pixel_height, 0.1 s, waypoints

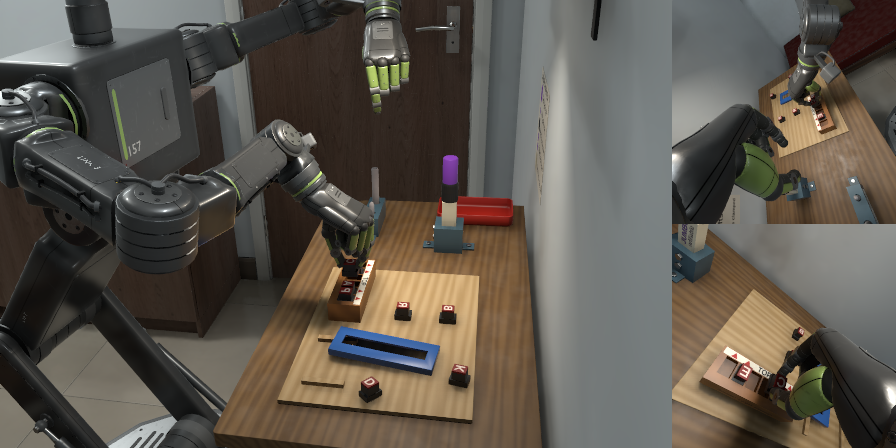R -4 541 956, 0 100 -2, 97 0 -24, 6, tips 15 31 124, 16 58 125, 6 45 63, -10 43 56, -22 41 51. L 53 342 1163, 0 100 1, 3 -1 100, 20, tips 15 -22 124, 15 -71 125, 7 -43 74, -10 -40 66, -21 -39 60. Base. Camera 625, -2 44 90, 100 5 0

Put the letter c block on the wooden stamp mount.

R350262079501500498494t504527490i505475488m500500501r500499500l500500500 L376101283500500500499t500501500i500500500m500500500r500500499l499500499 B499500500
